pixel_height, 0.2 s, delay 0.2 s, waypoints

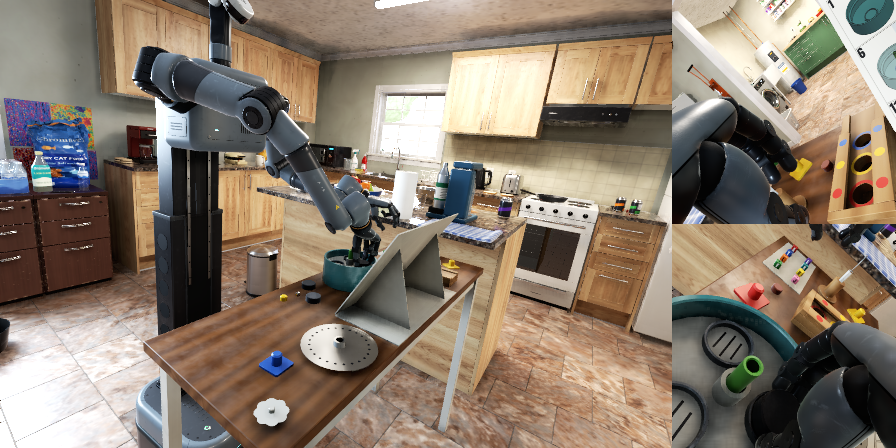R 120 366 1013, 0 100 0, 60 0 80, 36, tips 17 20 124, 26 72 125, 6 73 125, -13 42 57. L 232 295 1251, 42 90 -2, -89 42 19, 29, tips 17 -24 124, 26 -70 125, 6 -69 124, -13 -40 66. Camera 451, 2 24 97, 100 -9 0

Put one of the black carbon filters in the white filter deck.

R361261083500500500486t501516497i499491498m500491497r500499501 L387224156500500500501t500500500i500499500m500500500r500500500
